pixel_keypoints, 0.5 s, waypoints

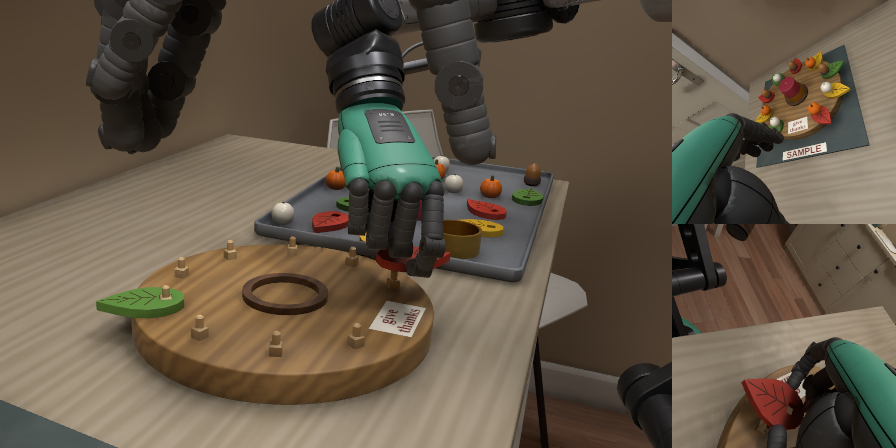R 54 37 615, -5 94 33, 30 33 -90, 22, tips 17 21 107, 17 72 108, 6 45 63, -10 43 56, -22 42 51. L -9 -38 263, -6 94 32, 100 8 -4, 96, tips 15 12 123, 21 -106 124, 4 -106 125, -13 -107 122, -28 -104 102. Base. Camera 282, 6 -94 -32

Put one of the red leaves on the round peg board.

R576377538557567523569584547t500505499i501495499m500499501r500500500l501499500 L491050501 B500500500
